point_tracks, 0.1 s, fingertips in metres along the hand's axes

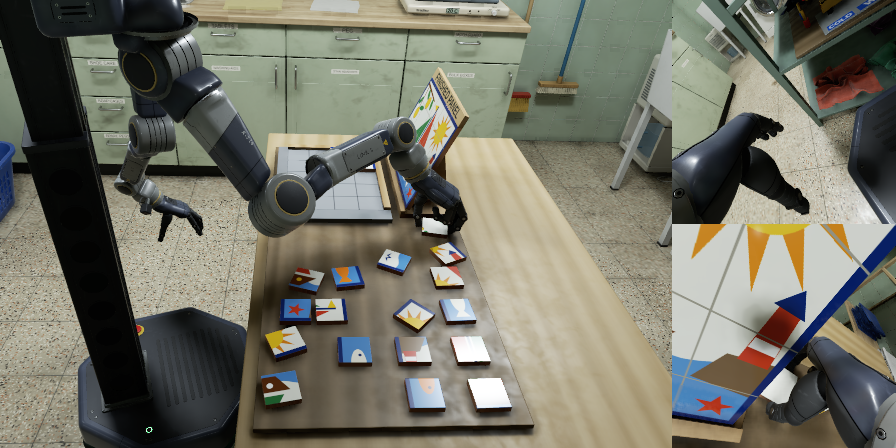R 218 -1 1199, -5 81 59, 99 13 -10, 55, tips 15 12 125, 24 81 125, 6 82 126, -10 40 66, -21 39 60. L -477 33 1677, -5 81 59, -93 18 -32, 96, tips 15 12 123, 21 -106 124, 4 -106 125, -13 -107 122, -28 -104 102. Base. Camera 1541, 5 -81 -59
0: (443.6, 175.5, 1.128)
1: (417.5, 220.1, 1.202)
2: (451.8, 224.7, 1.195)
3 thumb: (0.015, 0.012, 0.125)
4 index: (0.024, 0.081, 0.125)
5 middle: (0.006, 0.082, 0.126)
6 ring: (-0.010, 0.040, 0.066)
7 little: (-0.021, 0.039, 0.060)
10: (174.8, 201.3, 1.607)
11: (159.9, 237.2, 1.658)
12: (198.6, 230.4, 1.696)
13 thumb: (0.015, 0.012, 0.123)
14 index: (0.021, -0.106, 0.124)
15 middle: (0.004, -0.106, 0.125)
16 ring: (-0.013, -0.107, 0.122)
17 little: (-0.028, -0.104, 0.102)
base: (0.000, 0.000, 0.000)

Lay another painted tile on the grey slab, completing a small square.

0: (443.6, 175.9, 1.128)
1: (419.1, 220.7, 1.202)
2: (450.0, 224.8, 1.195)
3 thumb: (0.015, 0.013, 0.125)
4 index: (0.024, 0.076, 0.125)
5 middle: (0.006, 0.076, 0.126)
10: (174.7, 201.3, 1.607)
11: (160.0, 237.3, 1.658)
12: (198.6, 230.4, 1.696)
